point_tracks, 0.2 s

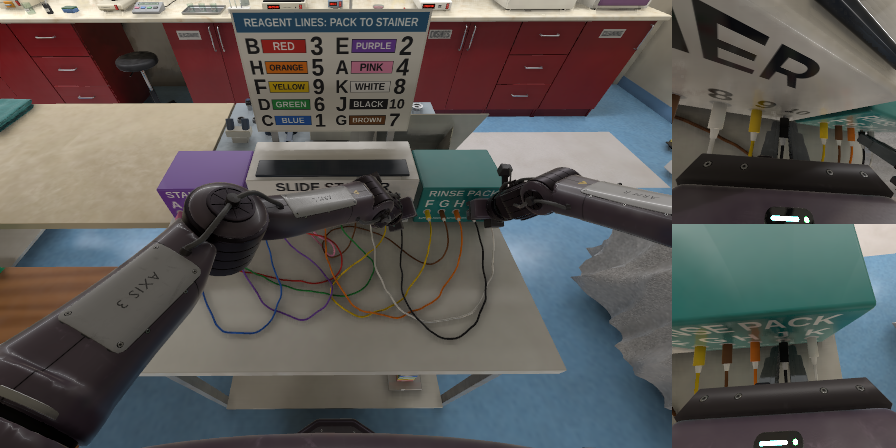R 389 -25 806, 0 12 99, 100 -1 0, 12. L 176 -22 807, 38 5 92, 89 -29 -35, 12. Base. Head 0 50. Camera 663, 0 -64 -77
0: (497.5, 206.8, 0.687)
1: (467.6, 214.2, 0.806)
2: (479.0, 214.1, 0.806)
10: (389.1, 211.3, 0.696)
11: (403.3, 213.4, 0.801)
12: (392.2, 216.8, 0.813)
base: (0.000, 0.000, 0.000)
head: (-0.001, 0.874)

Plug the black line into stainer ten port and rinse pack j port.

0: (495.4, 202.8, 0.694)
1: (468.2, 209.6, 0.814)
2: (475.2, 209.6, 0.814)
10: (387.5, 207.2, 0.705)
11: (399.5, 209.4, 0.812)
12: (392.7, 211.6, 0.819)
head: (0.001, 0.873)
